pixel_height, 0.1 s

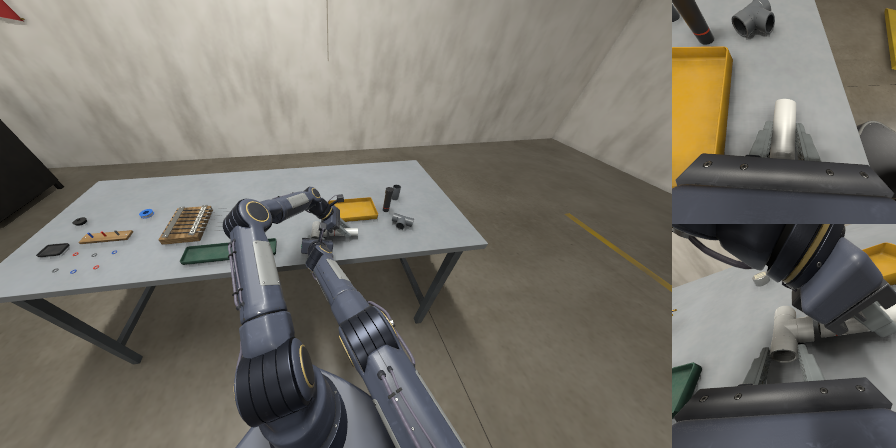R -82 658 627, -14 49 86, 98 18 6, 39. L 48 659 672, 66 75 -1, -2 0 -100, 31. Camera 685, 0 68 74, 100 0 0

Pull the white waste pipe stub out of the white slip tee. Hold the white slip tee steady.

R314238026500498501490 L350231026500500499469
